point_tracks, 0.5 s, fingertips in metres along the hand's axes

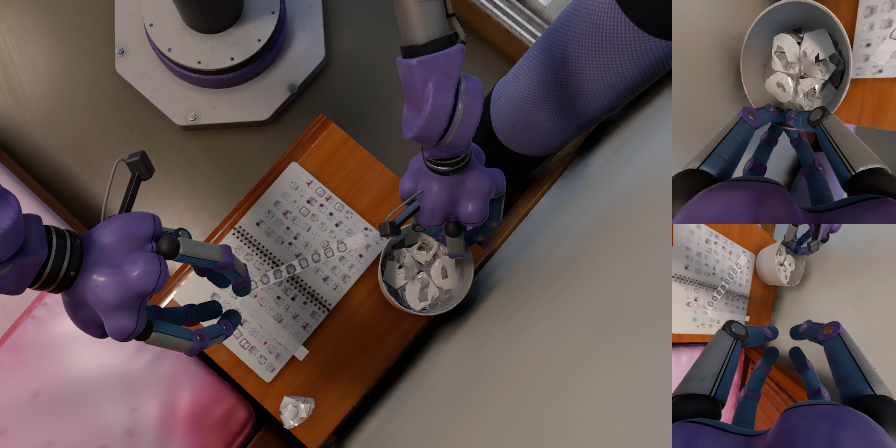R -128 82 721, 67 26 70, 26 80 -55, 30, tips 0 -25 179, 25 0 179, 0 25 179, -24 0 179. L 179 21 941, 22 57 79, -97 6 23, 0, tips 0 9 178, 11 0 179, -1 -11 177, -12 -2 177. Camera 1050, -1 -16 -99
0: (125.0, 275.1, 0.637)
1: (217.4, 277.8, 0.735)
2: (224.8, 316.0, 0.707)
3 thumb: (0.000, -0.025, 0.179)
4 index: (0.025, 0.000, 0.179)
5 middle: (0.000, 0.025, 0.179)
6 ring: (-0.024, 0.000, 0.179)
10: (450.6, 187.3, 0.846)
11: (450.2, 238.0, 0.943)
12: (464.1, 237.3, 0.939)
13 thumb: (0.000, 0.009, 0.178)
14 index: (0.011, 0.000, 0.179)
15 middle: (-0.001, -0.011, 0.177)
16 ring: (-0.012, -0.002, 0.177)

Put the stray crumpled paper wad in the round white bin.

0: (129.6, 275.5, 0.640)
1: (218.8, 277.0, 0.739)
2: (227.9, 314.7, 0.712)
10: (452.8, 185.0, 0.839)
11: (450.9, 236.6, 0.936)
12: (464.9, 236.3, 0.932)
13 thumb: (0.000, -0.020, 0.156)
14 index: (-0.032, -0.001, 0.142)
15 middle: (0.000, 0.028, 0.143)
16 ring: (0.027, 0.000, 0.144)
